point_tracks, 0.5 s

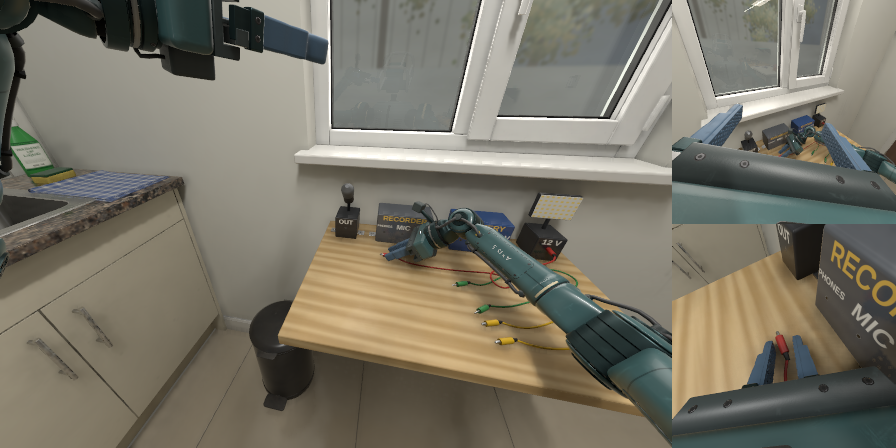R 159 83 674, -68 40 62, 44 -44 78, 25. L -62 -200 260, 70 -26 67, 69 51 -52, 110. Base. Camera 425, 0 -87 -50
0: (429.5, 236.8, 0.600)
1: (388.5, 256.5, 0.656)
2: (392.7, 247.9, 0.692)
10: (144.9, 1.0, 0.180)
11: (317.6, 49.0, 0.226)
12: (249.8, 36.0, 0.294)
base: (0.000, 0.000, 0.000)

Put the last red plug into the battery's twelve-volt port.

0: (429.2, 237.5, 0.602)
1: (389.6, 254.8, 0.668)
2: (391.4, 251.0, 0.683)
10: (145.6, 1.8, 0.180)
11: (317.6, 49.5, 0.227)
12: (250.0, 36.5, 0.295)
